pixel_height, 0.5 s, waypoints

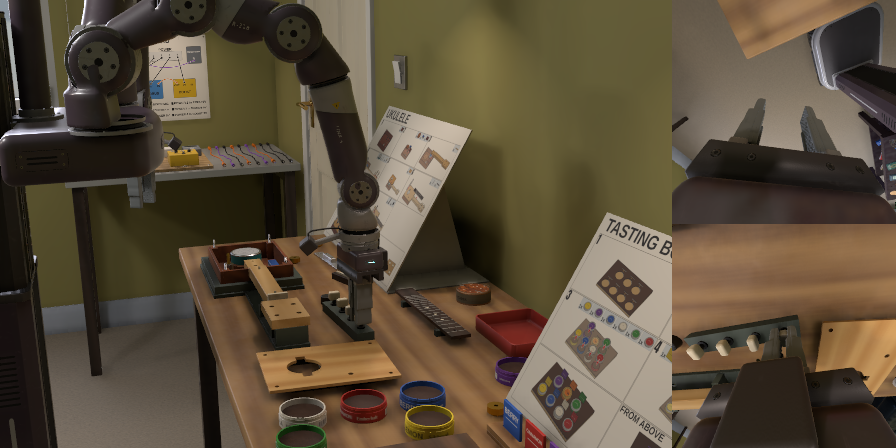R 28 508 1392, 0 100 0, 35 0 -94, 11. L -461 411 1945, 0 100 0, -28 0 -96, 50. Base. Camera 549, -1 24 97, 100 3 0

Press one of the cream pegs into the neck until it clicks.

R357295076500501500489 L142199138500500500500 B500500500
